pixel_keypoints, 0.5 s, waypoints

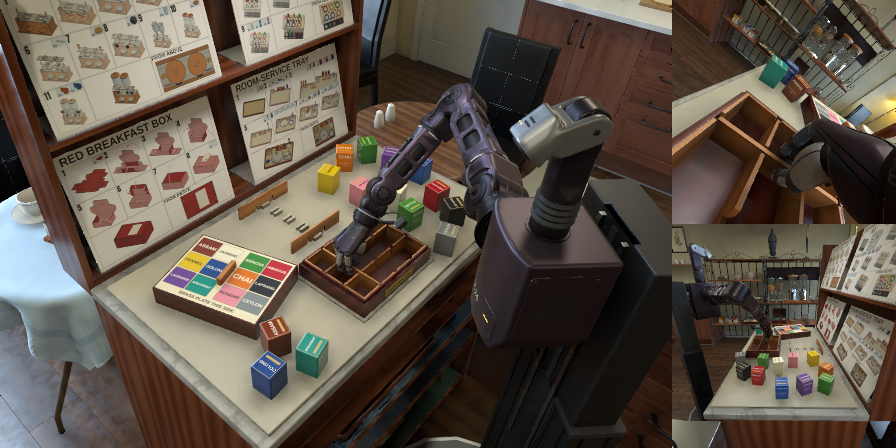R 34 108 1346, -5 80 59, -72 38 -58, 3, tips 12 30 104, 21 45 106, 5 47 105, -8 36 47, -18 35 43. Base. Camera 994, 3 -77 -64

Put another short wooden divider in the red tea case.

R516472473517530478507539471t500493500i500510500m500507500r500498506l501497504 B500500500
